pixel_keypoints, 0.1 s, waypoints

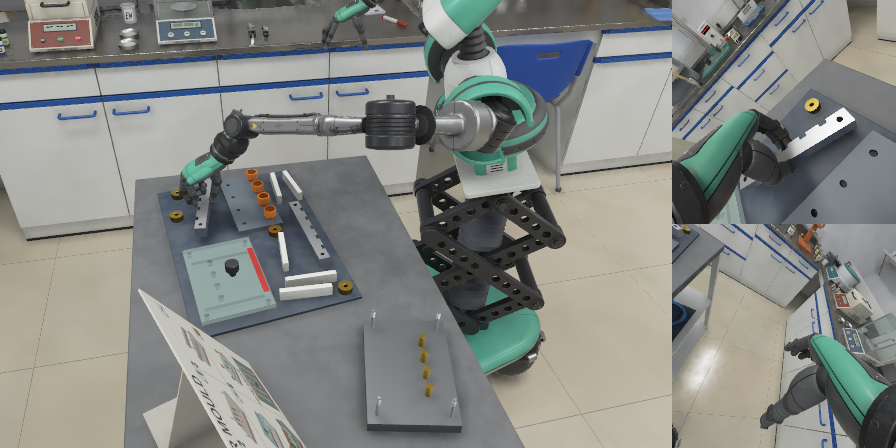R 29 -523 1716, -3 79 61, -100 -3 0, 96, tips 15 -12 123, 21 106 124, 4 106 125, -13 107 122, -28 104 102. L -307 -57 1354, -3 79 61, 100 -4 9, 18, tips 15 -29 124, 23 -62 125, 7 -62 125, -10 -43 56, -20 -37 57. Base. Camera 844, 3 -79 -61

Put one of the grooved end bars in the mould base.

R510172500528235500489233500 L377391463388458464377459465t504467486i498517494m498518492r500500500l501500500 B500500500
